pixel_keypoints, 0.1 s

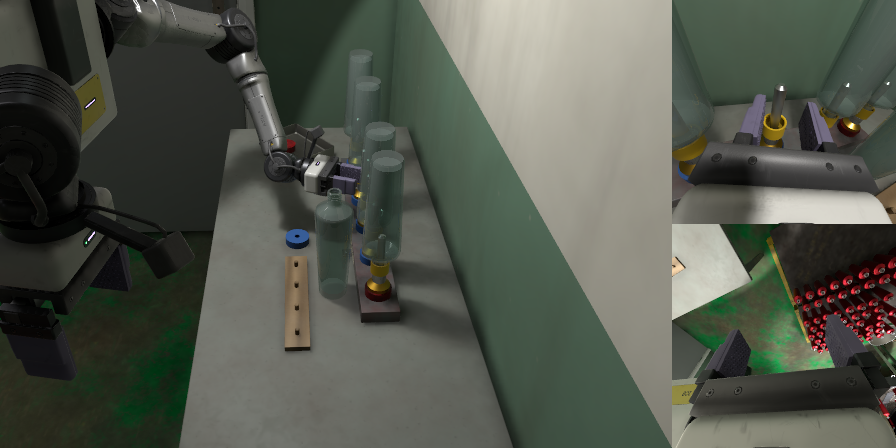R -214 78 527, -2 81 59, -15 58 -80, 94. L 40 -99 1426, 95 19 -24, -31 55 -78, 43. Base. Camera 915, 2 -81 -59

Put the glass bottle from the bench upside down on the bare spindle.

R210458500 L452425495490460477508428497
